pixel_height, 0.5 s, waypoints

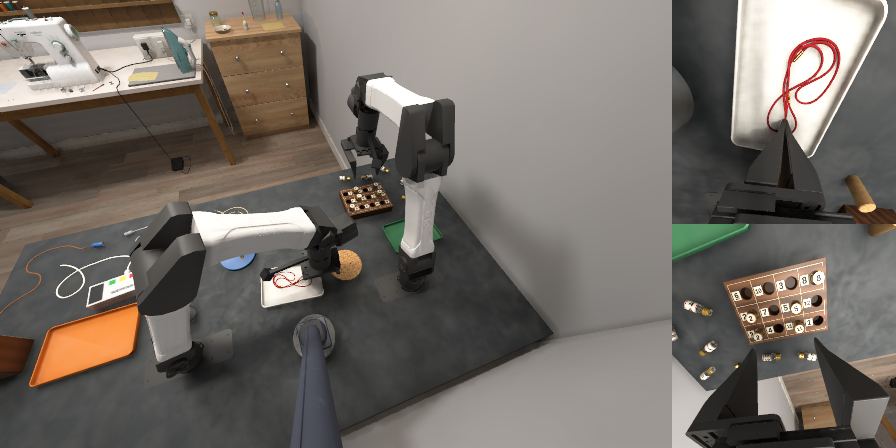R 99 513 551, -2 100 -1, -96 -2 -27, 75. L -86 617 236, -2 100 -1, -26 1 97, 0. Camera 634, 0 83 56, 100 0 0

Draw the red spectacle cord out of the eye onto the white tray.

R365173121 L305276017500500500499
